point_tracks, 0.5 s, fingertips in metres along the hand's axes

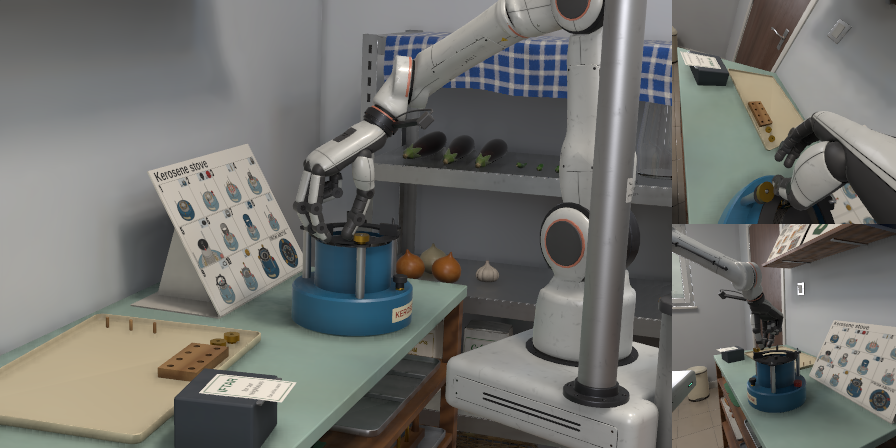R 2 11 1913, -3 98 20, -95 3 -31, 22, tips 19 46 175, 33 90 177, 9 90 177, -14 59 82, -31 58 74. Base. Camera 607, 2 -98 -21
0: (338.2, 161.3, 1.889)
1: (347.4, 229.0, 1.920)
2: (324.3, 229.8, 1.906)
3 thumb: (0.019, 0.046, 0.175)
4 index: (0.033, 0.090, 0.177)
5 middle: (0.009, 0.090, 0.177)
6 ring: (-0.014, 0.059, 0.082)
7 little: (-0.031, 0.058, 0.074)
base: (0.000, 0.000, 0.000)

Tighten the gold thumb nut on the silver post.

0: (348.7, 160.4, 1.903)
1: (360.0, 227.5, 1.935)
2: (332.2, 228.5, 1.919)
3 thumb: (0.019, 0.038, 0.177)
7 little: (-0.030, 0.058, 0.074)
